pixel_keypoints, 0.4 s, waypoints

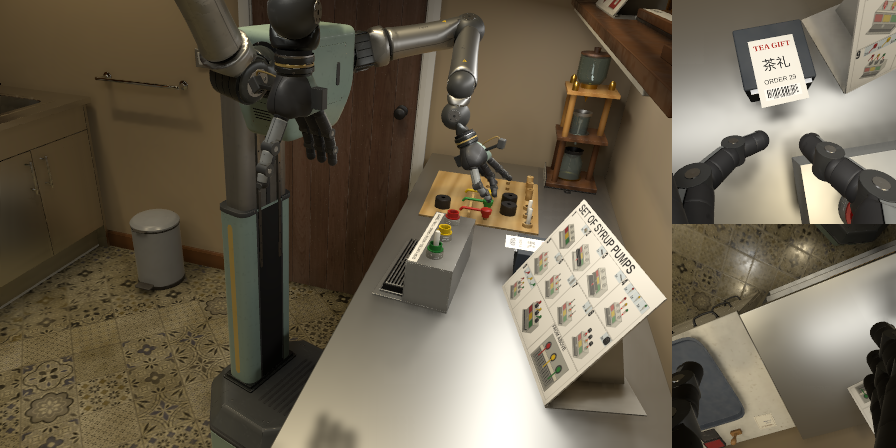R -67 -95 876, -3 89 45, 58 -35 74, 126, tips 0 -75 145, 23 74 147, 0 74 147, -23 74 147. L 422 -83 1481, 43 90 9, -58 34 -74, 23, tips 0 21 145, 23 -100 131, 0 -20 146, -23 -103 129. Base. Camera 1626, 3 -90 -44

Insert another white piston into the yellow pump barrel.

R458299501427429500485393500 L658389570672447577674441573t500500500i500498498m500500500r500500500 B500500500
